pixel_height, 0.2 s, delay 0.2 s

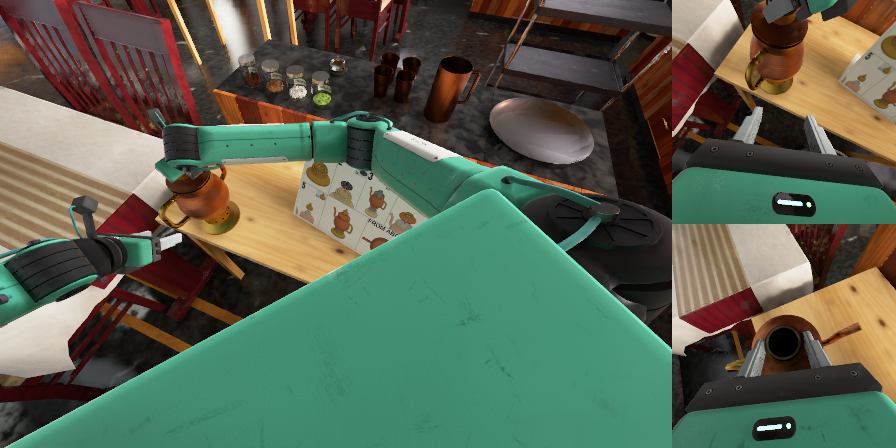R -413 510 462, -54 73 40, 59 -1 81, 55. L -399 512 254, 6 77 64, 100 0 -8, 63. Base. Camera 770, 0 87 49, 100 0 0

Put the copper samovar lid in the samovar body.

R183169251500500500490 L160237257 B500500500
